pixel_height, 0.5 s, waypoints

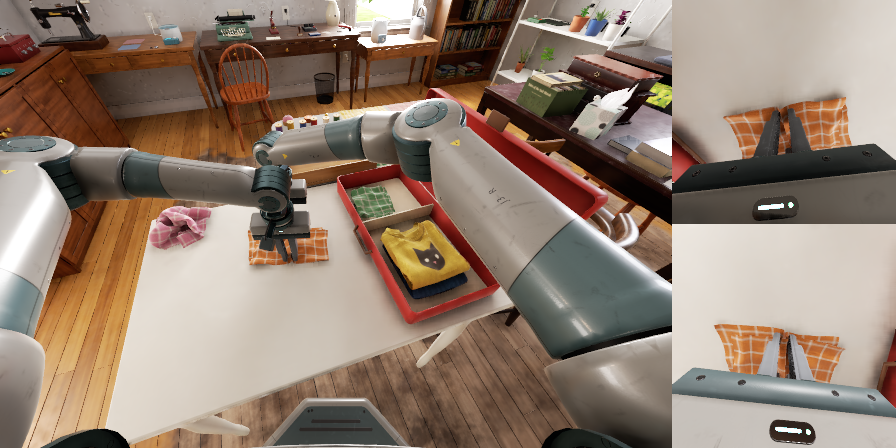R -140 572 485, 1 100 -6, 100 0 5, 16. L -125 571 394, -1 100 10, -100 0 -5, 16. Base. Head 0 48. Camera 586, 0 75 67, 100 0 0

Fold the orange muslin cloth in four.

R289230012499500500491 L290255014500500500488 B500500500
